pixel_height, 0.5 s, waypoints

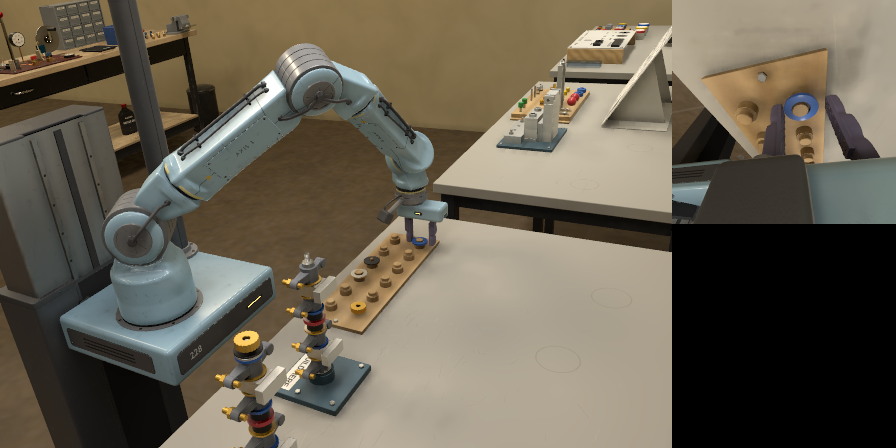R 116 634 1236, 0 100 0, 87 0 -50, 42. Base. Camera 666, -4 43 90, 100 9 0

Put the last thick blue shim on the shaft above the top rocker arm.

R412236032499501500482 B500500500
